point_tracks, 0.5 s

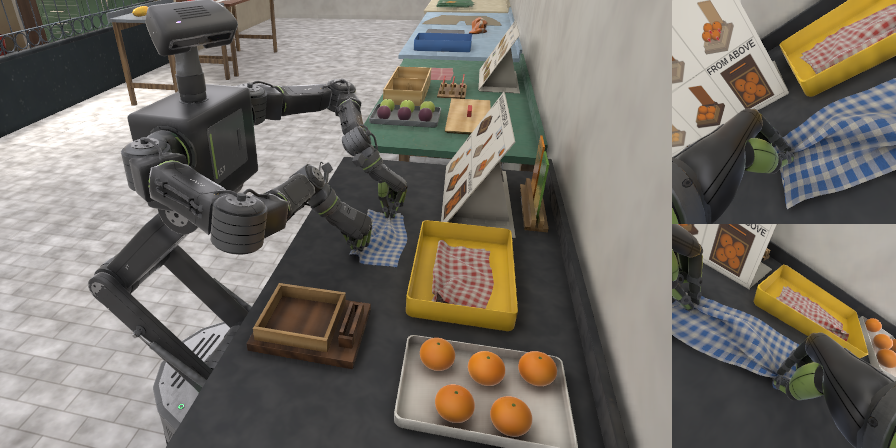R 54 56 1246, 8 76 64, 97 10 -24, 0, tips 16 38 124, 16 53 125, 6 45 63, -11 43 56, -22 41 51. L 154 -29 1406, -1 93 36, -99 -7 14, 0, tips 15 -39 125, 17 -51 126, 6 -45 63, -10 -43 56, -22 -42 51. Base. Camera 711, -2 -86 -51
0: (354.2, 207.7, 1.169)
1: (352.9, 245.3, 1.248)
2: (360.8, 246.1, 1.243)
3: (0.016, 0.038, 0.124)
4: (0.016, 0.053, 0.125)
5: (0.006, 0.045, 0.063)
6: (-0.011, 0.043, 0.056)
7: (-0.022, 0.041, 0.051)
10: (392.5, 170.8, 1.362)
11: (386.5, 212.3, 1.407)
12: (393.7, 212.8, 1.404)
13: (0.015, -0.039, 0.125)
14: (0.017, -0.051, 0.126)
15: (0.006, -0.045, 0.063)
16: (-0.010, -0.043, 0.056)
17: (-0.022, -0.042, 0.051)
base: (0.000, 0.000, 0.000)

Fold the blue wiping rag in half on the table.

0: (354.1, 207.6, 1.169)
1: (352.9, 245.2, 1.248)
2: (360.8, 246.1, 1.243)
3: (0.015, 0.046, 0.122)
4: (0.017, 0.046, 0.123)
6: (-0.010, 0.043, 0.056)
10: (389.1, 162.3, 1.352)
11: (383.2, 204.5, 1.396)
12: (390.5, 204.9, 1.394)
13: (0.017, -0.061, 0.117)
14: (0.020, -0.034, 0.117)
16: (-0.010, -0.042, 0.056)
17: (-0.021, -0.042, 0.051)
